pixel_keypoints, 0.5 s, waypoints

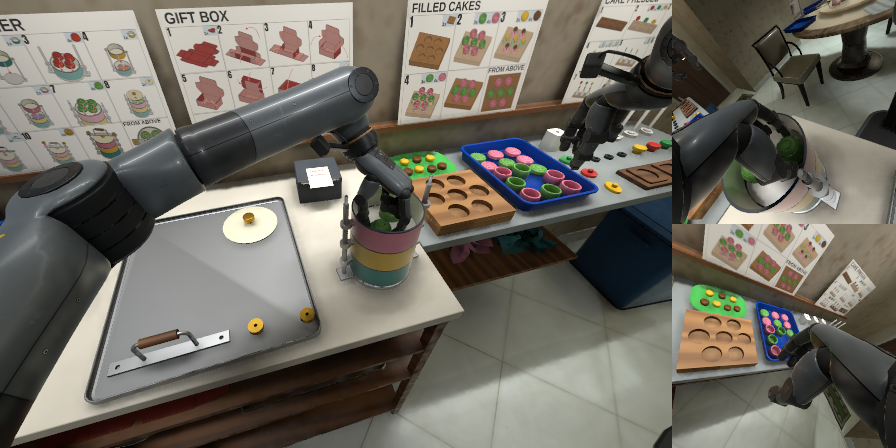R 411 -124 492, 1 72 69, 40 -63 66, 42, tips 17 18 124, 26 76 125, 6 76 125, -13 40 67. L 83 2 525, -7 83 55, -95 -22 21, 23, tips 16 -19 123, 26 -73 125, 6 -44 68, -13 -41 61. Base. Head -7 43. Camera 510, 0 -73 -69

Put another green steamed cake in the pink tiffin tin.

R785279499739403502735380496t500500500i501500500m500500500r500500501 L556416517536504510552509517t501496500i500503500m500500500r500501501 B500500500
